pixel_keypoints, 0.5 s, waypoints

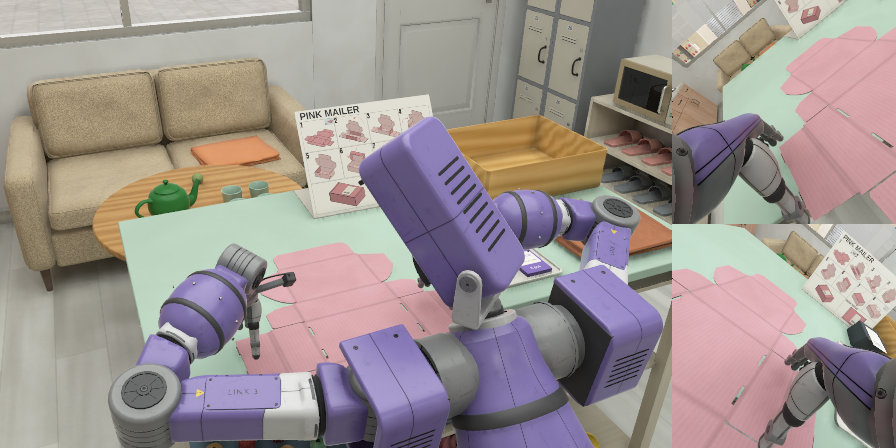R 216 147 1375, 7 93 37, -39 -31 86, 96, tips 15 -12 123, 21 106 124, 4 106 126, -13 107 122. L -166 220 1251, 5 93 36, 30 33 -89, 96, tips 15 12 123, 21 -106 124, 4 -106 125, -13 -107 122. Base. Camera 1679, -1 -88 -48

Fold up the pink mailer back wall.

R599524500t500500500i500500500m500500500r500500500 L407584500t500500500i500500500m500500501 B462550484
